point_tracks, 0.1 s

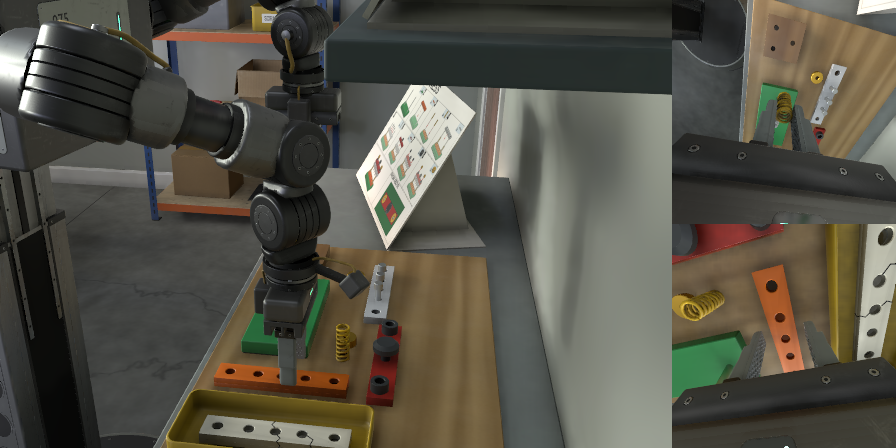R -56 180 929, -1 92 40, -15 40 -91, 50. L -50 -94 1138, 0 92 40, 99 6 -14, 19. Base. Camera 588, 1 -92 -40
0: (290.6, 279.5, 0.881)
1: (297.5, 346.3, 0.960)
2: (286.5, 376.8, 0.897)
10: (302.3, 89.2, 1.090)
11: (315.6, 164.4, 1.135)
12: (291.5, 163.1, 1.141)
base: (0.000, 0.000, 0.000)

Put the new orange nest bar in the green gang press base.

0: (290.2, 281.8, 0.883)
1: (297.0, 348.1, 0.963)
2: (286.1, 378.7, 0.900)
10: (302.0, 89.1, 1.089)
11: (314.1, 164.3, 1.135)
12: (292.4, 163.1, 1.140)
